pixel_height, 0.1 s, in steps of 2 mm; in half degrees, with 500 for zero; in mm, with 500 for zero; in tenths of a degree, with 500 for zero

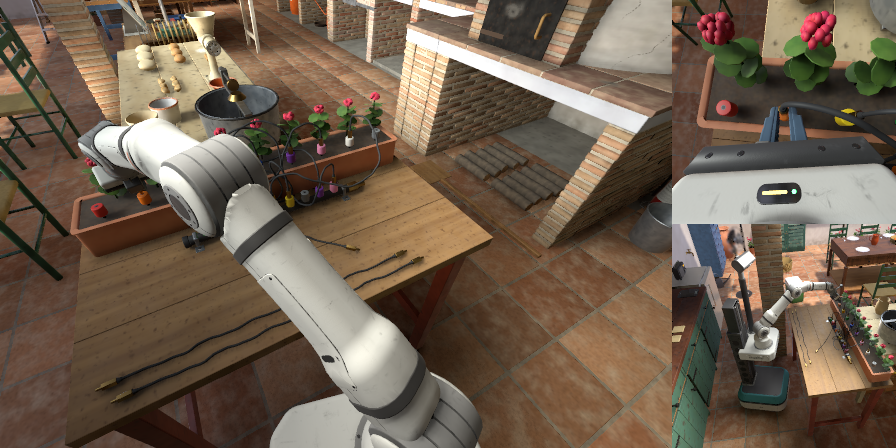R -506 480 610, -35 81 47, 80 0 60, 13. Base. Camera 1446, 0 71 70, 100 0 0

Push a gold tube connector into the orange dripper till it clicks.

R138188480500500500487 B500500500
